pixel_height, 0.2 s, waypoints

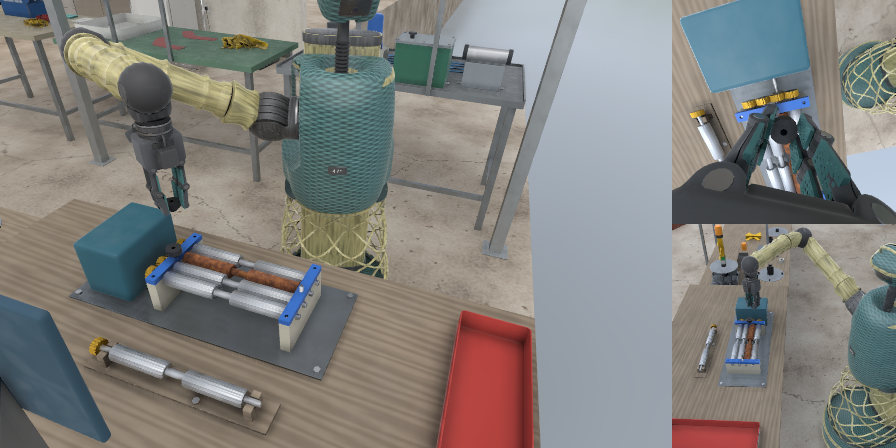R -325 486 751, 0 100 0, 76 0 65, 29. Base. Camera 703, 2 58 81, 100 -4 0

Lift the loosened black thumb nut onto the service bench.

R154193217501552501471 B500500500
